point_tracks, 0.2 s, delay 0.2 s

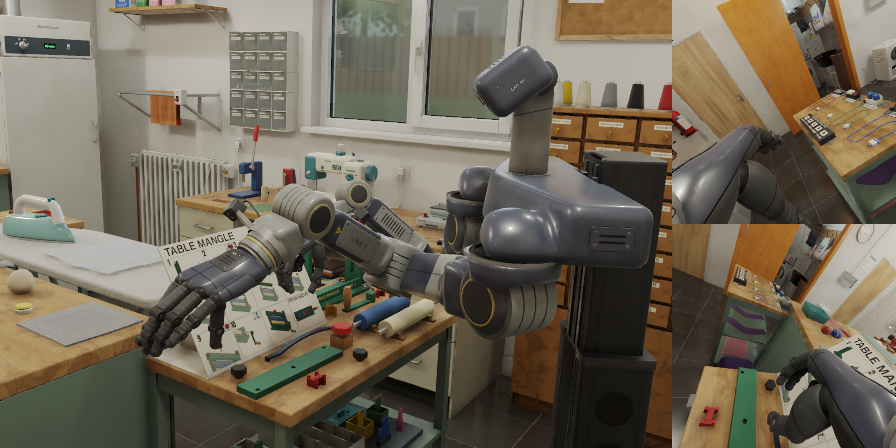R -75 135 1439, -10 99 4, -88 -7 -46, 36, tips 15 21 124, 24 71 125, 6 73 125, -10 40 66, -21 39 60. L -200 151 877, -37 92 10, 60 15 79, 96, tips 15 12 123, 21 -106 124, 4 -106 125, -13 -107 122, -28 -104 102. Base. Camera 644, 3 -97 -22
0: (305.2, 230.2, 1.434)
1: (311.5, 286.3, 1.452)
2: (287.8, 285.6, 1.426)
3: (0.015, 0.021, 0.124)
4: (0.024, 0.071, 0.125)
5: (0.006, 0.073, 0.125)
6: (-0.010, 0.040, 0.066)
7: (-0.021, 0.039, 0.060)
10: (214.0, 254.4, 0.866)
11: (214.6, 339.9, 0.923)
12: (145.3, 338.2, 0.832)
13: (0.015, 0.012, 0.123)
14: (0.021, -0.106, 0.124)
15: (0.004, -0.106, 0.125)
16: (-0.013, -0.107, 0.122)
17: (-0.028, -0.104, 0.102)
base: (0.000, 0.000, 0.000)

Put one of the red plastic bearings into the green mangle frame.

0: (296.4, 263.3, 1.436)
1: (314.1, 317.6, 1.447)
2: (291.5, 321.6, 1.411)
3: (0.015, 0.020, 0.124)
4: (0.024, 0.073, 0.125)
5: (0.006, 0.074, 0.125)
7: (-0.021, 0.039, 0.059)
10: (229.3, 278.8, 0.814)
11: (222.5, 375.5, 0.855)
12: (140.6, 353.0, 0.787)
